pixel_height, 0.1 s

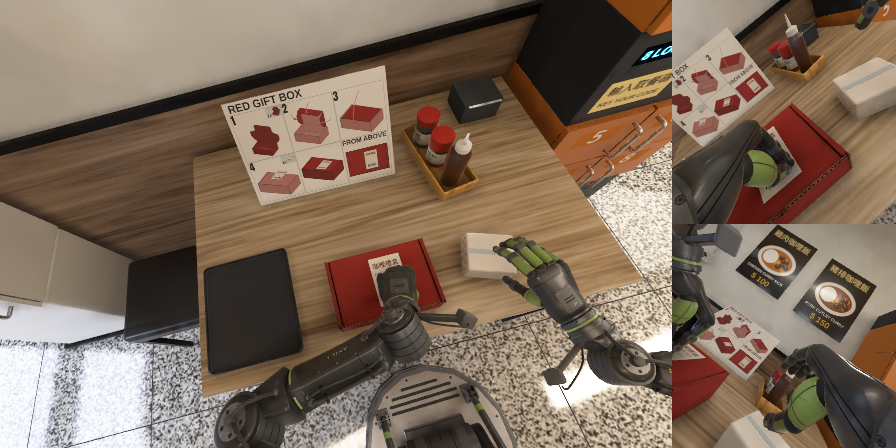R 279 634 182, -37 64 67, -32 -77 56, 69, tips 15 5 125, 21 89 126, 4 89 126, -13 90 122, -27 88 109. L 83 704 149, 11 99 1, 4 1 -100, 0, tips 12 -44 124, 21 -49 125, 4 -50 124, -13 -51 122, -27 -53 110. Base. Camera 796, -10 90 42, 99 11 0

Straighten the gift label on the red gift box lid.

R504264162500500500501t500500500i500500500m500500500r500500500l499503499 L401277091500495500500t504487495i499506497m500502499r500499500l500500500 B500500500
